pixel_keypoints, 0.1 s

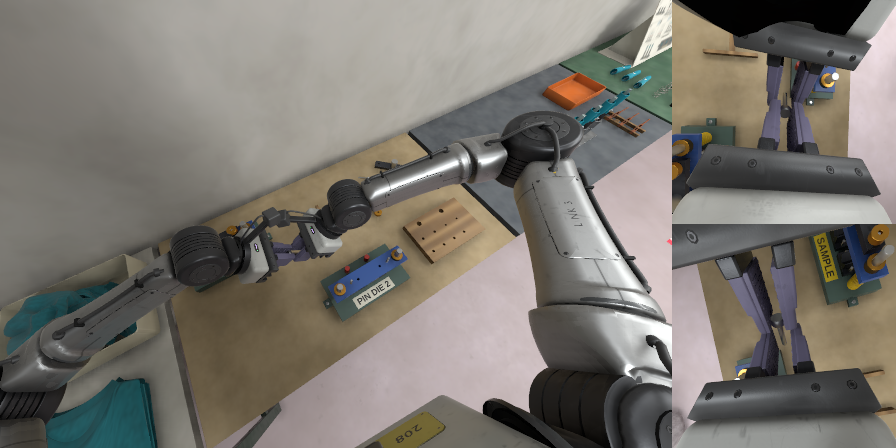R -83 64 520, -62 58 53, -41 -81 42, 19. L -115 69 498, 60 11 79, 41 81 -42, 12. Base. Head -24 62. Camera 700, 0 -46 -89

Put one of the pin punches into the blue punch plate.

R497491492468548493463527493 L396545500449550505446538495 B500500500
